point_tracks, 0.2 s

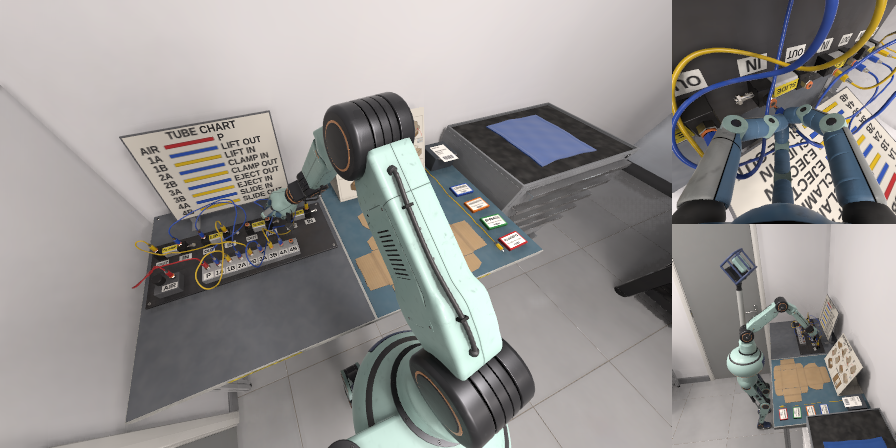R -246 -39 807, -71 33 63, -69 -52 -51, 0, tips 0 -3 140, 10 2 144, -10 2 144. Base. Head -20 53. Camera 709, 0 -60 -80
0: (285.7, 199.1, 0.732)
1: (269.1, 213.7, 0.812)
2: (264.4, 210.7, 0.802)
3: (0.000, -0.003, 0.140)
4: (0.010, 0.002, 0.144)
5: (-0.010, 0.002, 0.144)
base: (0.000, 0.000, 0.000)
head: (-0.350, 0.926)

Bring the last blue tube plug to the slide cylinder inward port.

0: (286.1, 200.5, 0.737)
1: (272.9, 217.1, 0.825)
2: (261.3, 209.6, 0.800)
3: (0.000, 0.015, 0.126)
4: (-0.024, -0.014, 0.112)
5: (0.023, -0.014, 0.113)
